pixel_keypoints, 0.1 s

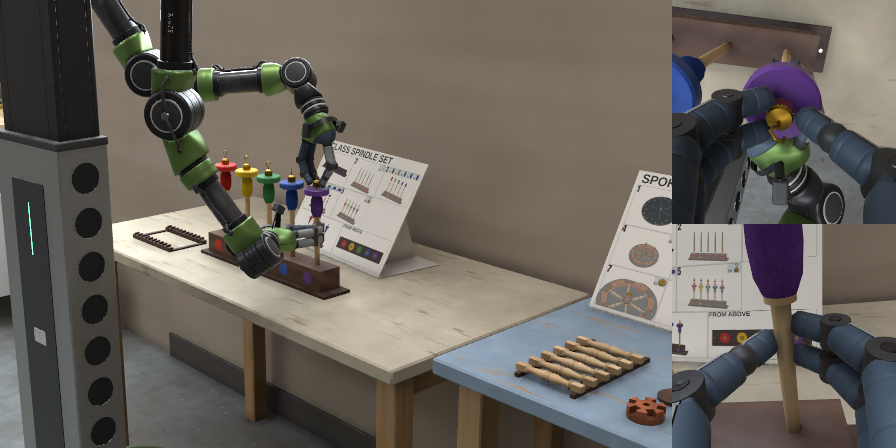R -49 14 2209, 72 -18 67, 69 19 -70, 6, tips 0 -12 145, 12 12 146, -12 12 146. L -42 -101 2180, -3 96 29, 68 23 -70, 14, tips 0 16 145, 12 -15 146, -12 -15 145. Base. Camera 740, 0 -96 -26

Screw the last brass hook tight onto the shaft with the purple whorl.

R435521503475506499480509501t500513494i500491497m500489495 L482354500487432502476430497t500498501i500502501m500501501 B500500500
